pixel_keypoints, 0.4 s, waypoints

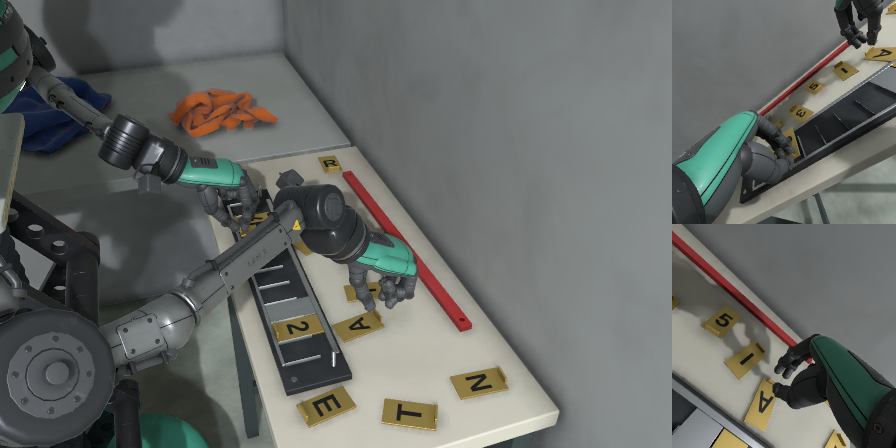R 59 104 848, 1 82 58, 89 -28 37, 11, tips 15 34 124, 24 60 126, 7 60 125, -10 40 66, -21 39 60. L -155 -2 997, 24 75 62, -92 38 -11, 0, tips 15 -39 123, 23 -51 125, 6 -52 124, -10 -43 56, -22 -41 51. Camera 608, 0 -82 -57

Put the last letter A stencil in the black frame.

R542523514531632513550620512i499501500m500500500r500500500l501500499 L376417502398507504412498504t502486495i498507497m499506497r500500500l500500500
